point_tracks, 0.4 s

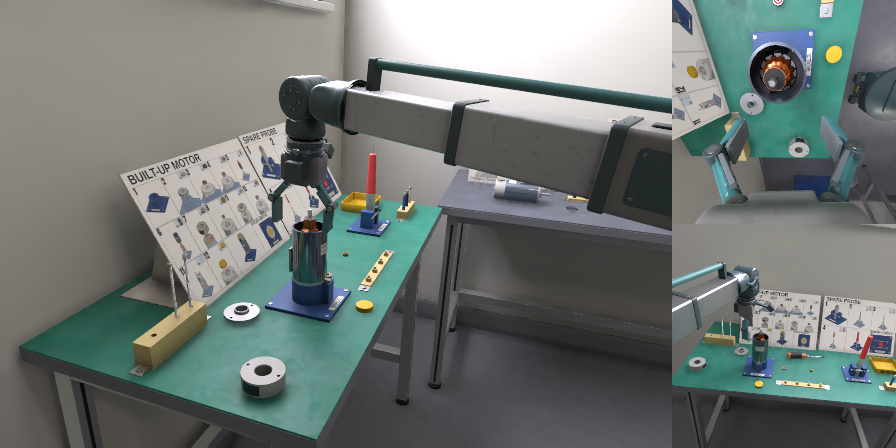R -63 0 880, -7 92 38, 93 20 -31, 89. Base. Camera 500, 2 -94 -35
0: (303.4, 159.6, 0.834)
1: (274.4, 217.4, 0.897)
2: (328.1, 228.9, 0.863)
base: (0.000, 0.000, 0.000)

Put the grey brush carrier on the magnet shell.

0: (297.2, 168.1, 0.777)
1: (260.1, 230.2, 0.826)
2: (322.6, 237.8, 0.828)
